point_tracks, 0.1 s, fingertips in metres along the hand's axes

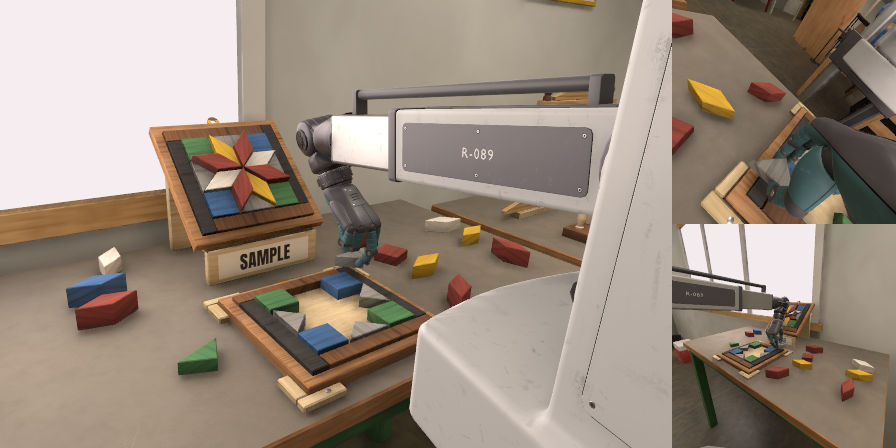R 38 58 943, -11 89 44, 70 38 -60, 27, tips 15 24 122, 25 66 123, 6 65 123, -8 28 64, -17 31 56. Base. Camera 1281, 5 -94 -34
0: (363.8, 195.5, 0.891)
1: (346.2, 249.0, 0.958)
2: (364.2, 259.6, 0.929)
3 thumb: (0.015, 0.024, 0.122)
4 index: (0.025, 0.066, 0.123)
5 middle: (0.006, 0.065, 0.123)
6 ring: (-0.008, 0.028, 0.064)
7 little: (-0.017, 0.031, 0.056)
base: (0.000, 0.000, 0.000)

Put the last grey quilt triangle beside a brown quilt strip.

0: (364.0, 195.4, 0.890)
1: (349.1, 250.6, 0.953)
2: (361.4, 257.8, 0.933)
3 thumb: (0.017, 0.038, 0.118)
4 index: (0.023, 0.056, 0.121)
5 middle: (0.006, 0.060, 0.121)
6 ring: (-0.008, 0.028, 0.063)
7 little: (-0.017, 0.031, 0.057)
base: (-0.014, 0.040, 0.000)
